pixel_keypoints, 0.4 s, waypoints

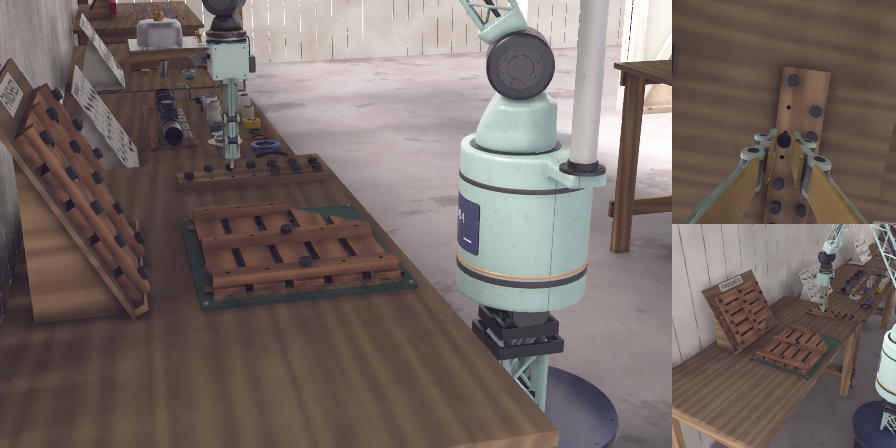R -240 -177 2098, 1 94 33, -23 -32 92, 20. Base. Camera 613, -1 -94 -33

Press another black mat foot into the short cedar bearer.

R393295469396376473395373465 B500500500
